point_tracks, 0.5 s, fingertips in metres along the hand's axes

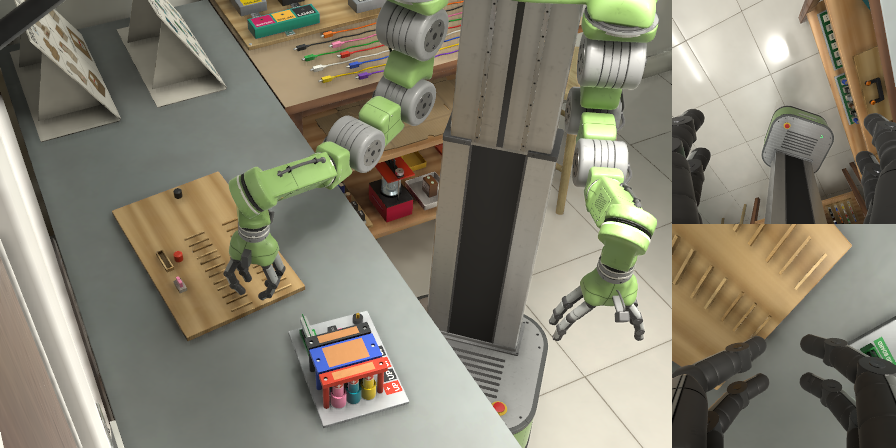R -164 124 1765, -5 73 69, 96 23 -17, 27, tips 18 -22 147, 18 22 147, -18 21 146, -18 -22 146. L 480 189 1600, 1 72 70, -100 0 1, 126, tips 18 74 147, 18 -74 147, -18 -74 147, -18 74 147. Base. Camera 1415, -1 -72 -70
0: (253.2, 242.3, 1.682)
1: (243.1, 281.5, 1.769)
2: (265.1, 287.1, 1.761)
3 thumb: (0.018, -0.022, 0.147)
4 index: (0.018, 0.022, 0.147)
5 middle: (-0.018, 0.021, 0.146)
6 ring: (-0.018, -0.022, 0.146)
10: (609.3, 282.3, 1.516)
11: (555.7, 326.0, 1.601)
12: (635.3, 325.8, 1.600)
13 thumb: (0.018, 0.074, 0.147)
14 index: (0.018, -0.074, 0.147)
15 middle: (-0.018, -0.074, 0.147)
16 ring: (-0.018, 0.074, 0.147)
base: (0.000, 0.000, 0.000)

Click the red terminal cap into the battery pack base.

0: (205.4, 213.9, 1.748)
1: (197.6, 248.9, 1.841)
2: (209.6, 262.6, 1.817)
5 middle: (-0.018, 0.022, 0.146)
10: (609.2, 282.4, 1.516)
11: (555.8, 326.2, 1.601)
12: (635.3, 325.9, 1.599)
